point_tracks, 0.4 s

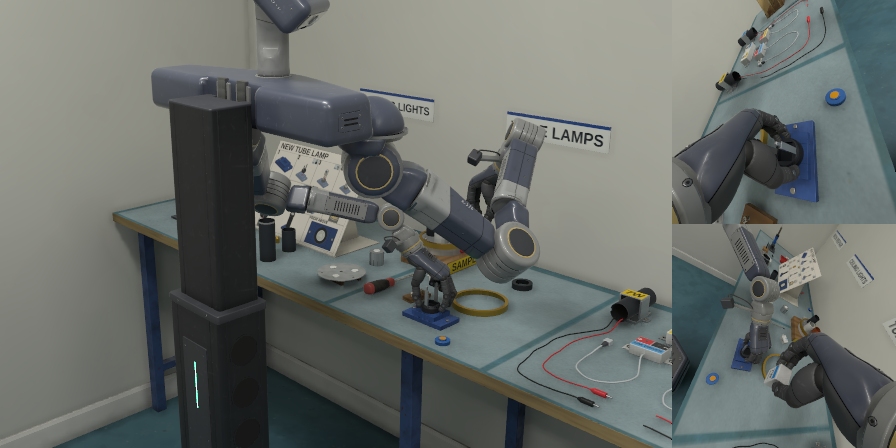R 327 -11 1854, 0 95 31, -41 -28 87, 22, tips 15 28 124, 23 65 125, 6 65 125, -10 43 56, -22 42 50. L 234 196 2023, 0 95 31, -94 -10 33, 42, tips 16 -17 124, 24 -73 125, 6 -74 125, -10 -43 56, -22 -42 51. Base. Camera 858, 0 -95 -31
0: (484.0, 166.0, 1.816)
1: (486.4, 220.7, 1.836)
2: (475.9, 215.4, 1.872)
3: (0.015, 0.028, 0.124)
4: (0.023, 0.065, 0.125)
5: (0.006, 0.065, 0.125)
6: (-0.010, 0.043, 0.056)
7: (-0.022, 0.042, 0.050)
10: (432.4, 257.0, 1.986)
11: (418.4, 301.3, 2.033)
12: (443.1, 304.8, 2.013)
13: (0.016, -0.017, 0.124)
14: (0.024, -0.073, 0.125)
15: (0.006, -0.074, 0.125)
16: (-0.010, -0.043, 0.056)
17: (-0.022, -0.042, 0.051)
base: (0.000, 0.000, 0.000)

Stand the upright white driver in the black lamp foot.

0: (484.0, 165.9, 1.817)
1: (484.6, 219.7, 1.842)
2: (477.7, 216.3, 1.866)
3: (0.018, 0.056, 0.114)
4: (0.021, 0.050, 0.120)
5: (0.005, 0.051, 0.119)
10: (432.6, 256.8, 1.987)
11: (416.3, 300.8, 2.036)
12: (445.7, 304.9, 2.012)
13: (0.015, -0.010, 0.125)
14: (0.024, -0.081, 0.125)
15: (0.006, -0.080, 0.125)
16: (-0.010, -0.041, 0.060)
17: (-0.022, -0.041, 0.054)
